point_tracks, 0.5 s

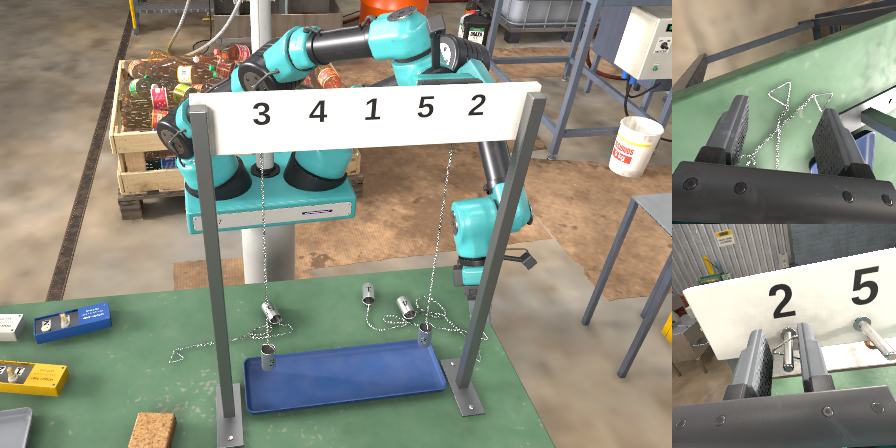R 178 -158 842, 18 47 -86, -98 7 -17, 26. L 294 173 1221, 14 96 24, -26 27 -93, 60. Camera 910, 4 -80 -60
0: (434.5, 86.1, 0.945)
1: (477.8, 109.1, 0.845)
2: (446.8, 110.3, 0.838)
10: (475.0, 252.3, 1.192)
11: (479.3, 316.6, 1.184)
12: (480.7, 300.9, 1.258)

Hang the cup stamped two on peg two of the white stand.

0: (434.5, 86.1, 0.945)
1: (483.5, 108.9, 0.847)
2: (440.8, 110.6, 0.836)
10: (475.1, 252.3, 1.192)
11: (479.4, 316.6, 1.184)
12: (480.7, 300.8, 1.258)
